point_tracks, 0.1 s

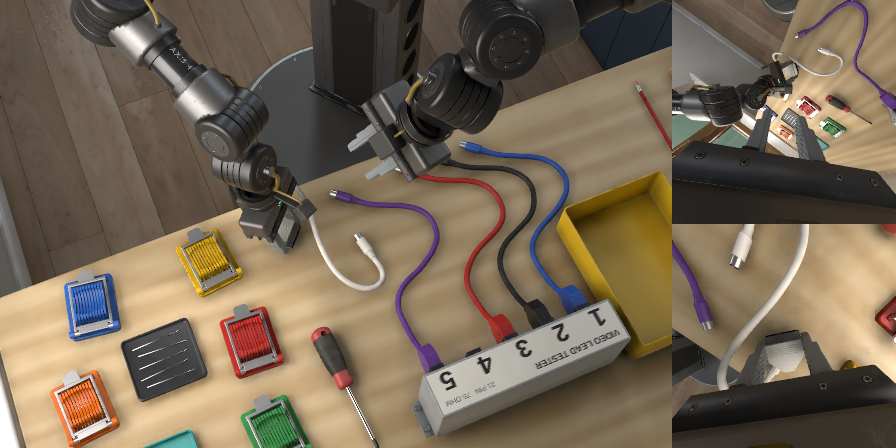R -81 14 1541, 24 49 84, -32 86 -41, 46. L 41 -87 1231, -47 28 84, 52 85 1, 33. Camera 1417, -2 -43 -90
0: (262.3, 193.9, 1.440)
1: (291.8, 214.4, 1.554)
2: (278.1, 249.3, 1.528)
10: (416.4, 122.3, 1.131)
11: (376.9, 173.8, 1.231)
12: (355.5, 139.0, 1.231)

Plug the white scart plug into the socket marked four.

0: (262.1, 184.5, 1.405)
1: (291.4, 208.8, 1.517)
2: (279.5, 239.0, 1.494)
10: (413.8, 122.8, 1.131)
11: (373.7, 173.8, 1.232)
12: (352.8, 138.8, 1.231)
